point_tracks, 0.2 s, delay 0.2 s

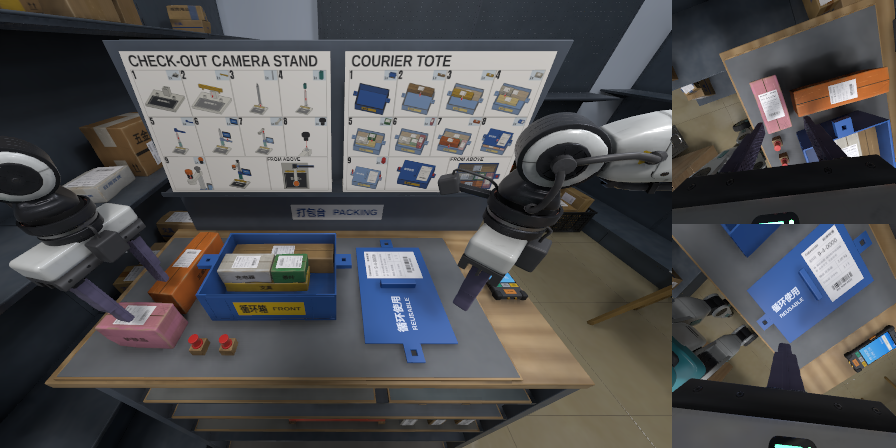R 218 130 383, 0 78 62, 73 -42 54, 0. L -363 132 421, -1 75 67, 19 -65 73, 73. Base. Head 0 38. Camera 506, 0 -79 -62
0: (493.5, 248.9, 0.309)
1: (460.1, 302.5, 0.378)
2: (465.1, 295.4, 0.388)
10: (97.7, 250.9, 0.342)
11: (160.7, 273.1, 0.455)
12: (119.9, 316.8, 0.387)
base: (0.000, 0.000, 0.000)
head: (0.001, 0.665)

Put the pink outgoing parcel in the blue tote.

0: (493.5, 249.2, 0.308)
1: (460.2, 302.7, 0.378)
2: (465.2, 295.6, 0.388)
10: (77.3, 261.4, 0.346)
11: (140.6, 284.3, 0.457)
12: (101.7, 329.2, 0.384)
